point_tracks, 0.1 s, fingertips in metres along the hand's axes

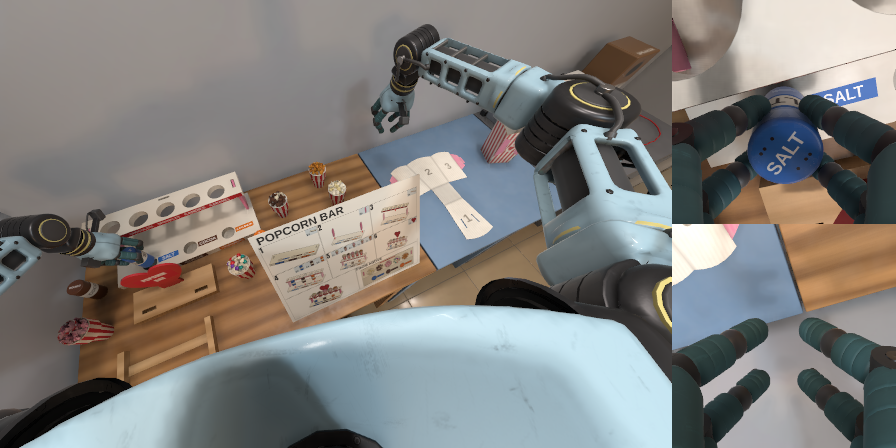R 150 -299 666, -5 23 97, -99 9 -7, 17, tips 19 -17 131, 19 17 131, -19 17 131, -19 -17 131. L -573 87 629, -3 32 95, 99 -15 8, 15, tips 19 16 129, 19 -15 129, -19 -18 130, -19 19 131. Base. Head -13 62. Camera 685, 0 -47 -88
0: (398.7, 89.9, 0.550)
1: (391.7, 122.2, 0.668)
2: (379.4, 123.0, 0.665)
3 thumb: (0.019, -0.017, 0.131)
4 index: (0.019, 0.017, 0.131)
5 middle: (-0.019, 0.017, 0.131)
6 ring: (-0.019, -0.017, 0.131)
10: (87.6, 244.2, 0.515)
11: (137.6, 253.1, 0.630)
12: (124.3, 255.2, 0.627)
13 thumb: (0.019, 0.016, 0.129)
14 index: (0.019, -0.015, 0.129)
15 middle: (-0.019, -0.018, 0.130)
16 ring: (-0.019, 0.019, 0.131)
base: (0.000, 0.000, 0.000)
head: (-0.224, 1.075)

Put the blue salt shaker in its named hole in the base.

0: (398.8, 90.0, 0.550)
1: (391.8, 122.3, 0.668)
2: (379.4, 123.0, 0.665)
3 thumb: (0.019, -0.017, 0.132)
10: (88.9, 243.1, 0.519)
11: (135.7, 254.6, 0.631)
12: (128.2, 255.8, 0.630)
13 thumb: (0.018, 0.007, 0.126)
14 index: (0.019, -0.001, 0.123)
15 middle: (-0.018, 0.001, 0.123)
16 ring: (-0.019, -0.001, 0.123)
